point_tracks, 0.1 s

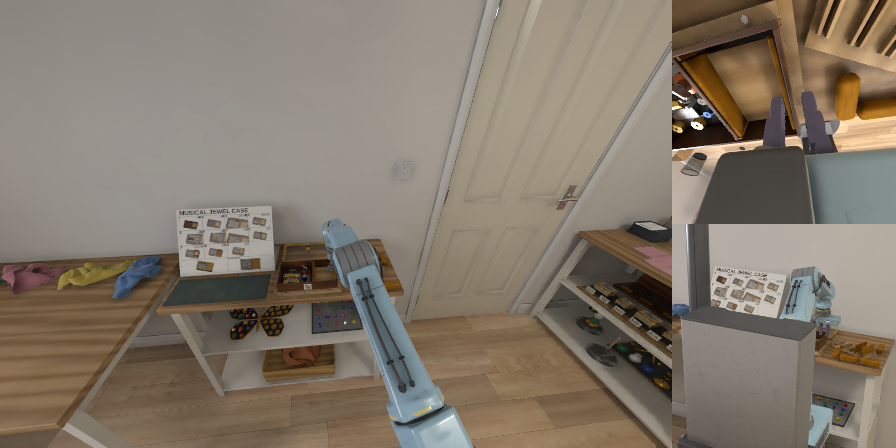R -9 177 973, -1 78 62, 100 -5 8, 18. Base. Camera 1534, 0 -85 -52
0: (333.1, 243.7, 0.898)
1: (328.6, 264.0, 0.971)
2: (337.4, 263.5, 0.974)
base: (0.000, 0.000, 0.000)

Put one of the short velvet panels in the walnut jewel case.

0: (339.1, 240.3, 0.899)
1: (334.0, 261.0, 0.972)
2: (343.5, 260.9, 0.973)
